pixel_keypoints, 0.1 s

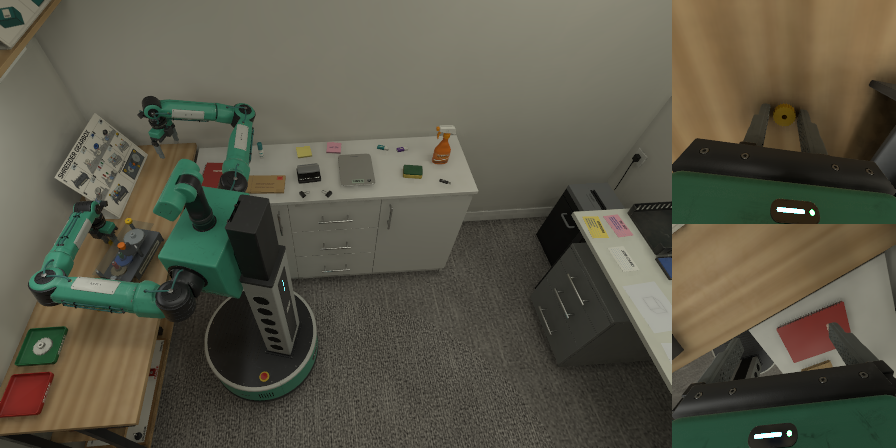R -745 -344 1779, 0 61 79, 28 -76 59, 110. L -961 74 1706, 0 61 79, 98 15 -12, 36. Base. Camera 1406, 0 -61 -79

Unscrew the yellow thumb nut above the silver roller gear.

R324351500 L259491484279519485266516485 B500500500
